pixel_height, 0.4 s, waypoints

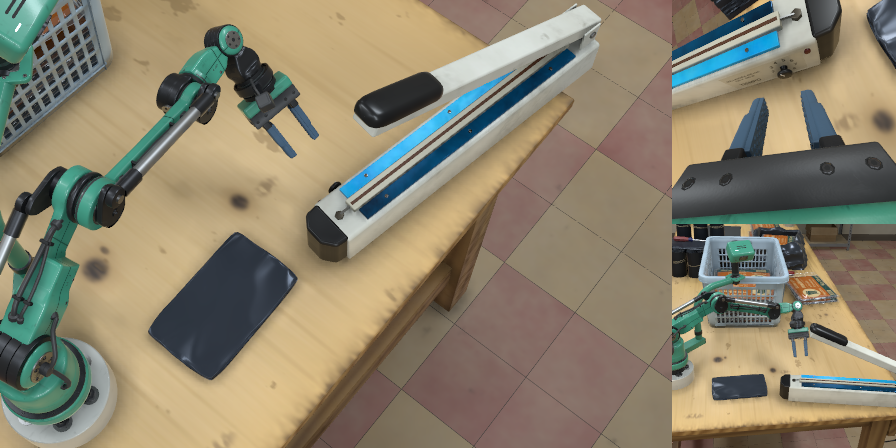R -61 1138 667, 53 74 -40, -76 21 -62, 31. Camera 1244, -1 91 43, 100 1 0

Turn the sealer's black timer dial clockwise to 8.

R299135098498497498500
